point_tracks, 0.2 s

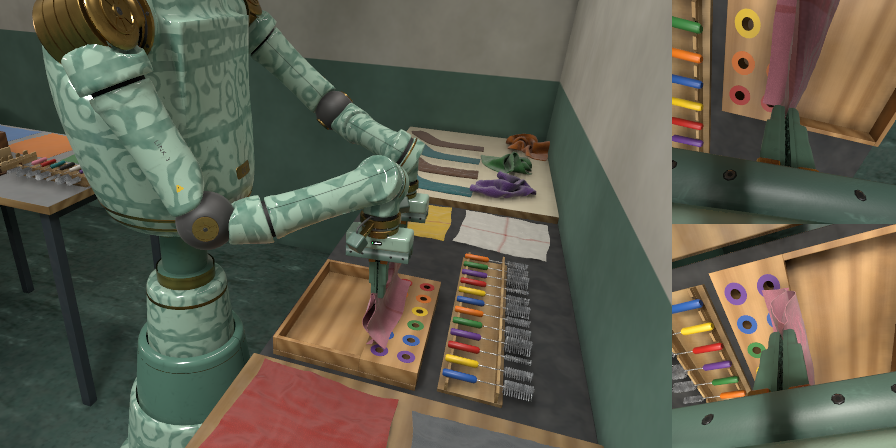R 77 120 915, 1 91 41, -95 -12 29, 2. L 133 50 1072, 1 91 41, -95 -12 29, 2. Base. Camera 646, 5 -90 -43
0: (379.2, 229.1, 0.865)
1: (383.1, 289.6, 0.912)
2: (371.5, 287.7, 0.918)
10: (399.7, 194.2, 1.022)
11: (392.4, 245.9, 1.075)
12: (402.4, 247.2, 1.069)
base: (0.000, 0.000, 0.000)

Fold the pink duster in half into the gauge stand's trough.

0: (366.9, 231.2, 0.875)
1: (373.4, 291.0, 0.920)
2: (362.8, 289.6, 0.926)
10: (388.6, 196.3, 1.031)
11: (384.2, 247.9, 1.083)
12: (393.4, 248.9, 1.077)
